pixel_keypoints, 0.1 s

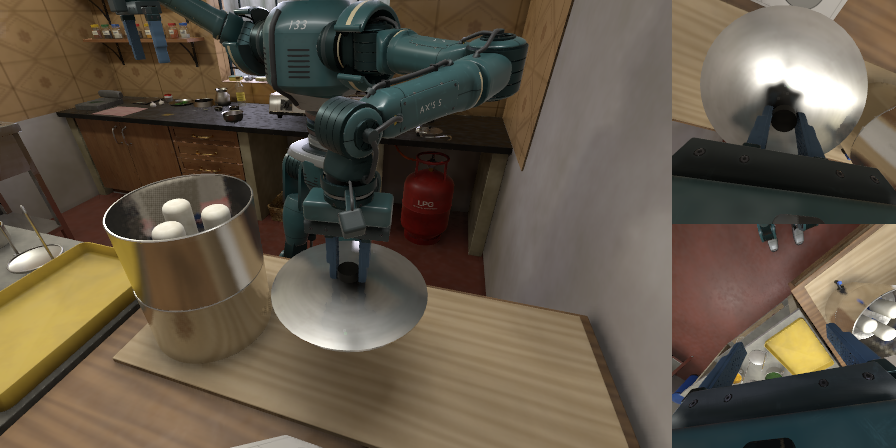R -394 -359 708, 2 85 53, 74 34 -57, 110. L 19 68 489, 2 85 53, -98 -10 19, 31. Base. Camera 542, -2 -85 -53

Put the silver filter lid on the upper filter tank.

R295147501 L506396430492517439520522444 B500500500
